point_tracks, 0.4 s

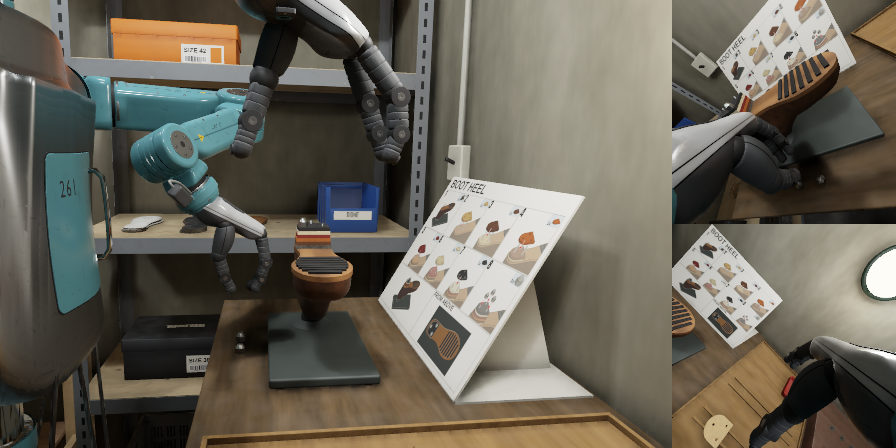R -16 -64 395, -2 99 15, 97 -1 24, 96, tips 15 -12 123, 21 106 124, 4 106 125. L -144 92 751, -2 99 15, -86 6 -51, 20, tips 15 -30 124, 24 -65 125, 6 -65 126. Base. Camera 314, 2 -99 -15
0: (318.4, -14.7, 0.377)
1: (242.2, 141.9, 0.381)
2: (384.1, 145.6, 0.409)
3: (0.015, -0.012, 0.123)
4: (0.021, 0.106, 0.124)
5: (0.004, 0.106, 0.125)
10: (240.1, 204.8, 0.733)
11: (227.8, 284.5, 0.740)
12: (252.9, 281.4, 0.761)
13: (0.015, -0.030, 0.124)
14: (0.024, -0.065, 0.125)
15: (0.006, -0.065, 0.126)
base: (0.000, 0.000, 0.000)

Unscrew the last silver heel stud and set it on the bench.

0: (318.4, -14.7, 0.377)
1: (242.3, 141.8, 0.381)
2: (384.0, 145.5, 0.409)
10: (257.4, 149.6, 0.741)
11: (245.0, 228.9, 0.750)
12: (269.8, 227.2, 0.770)
13: (0.015, -0.029, 0.124)
15: (0.006, -0.064, 0.125)
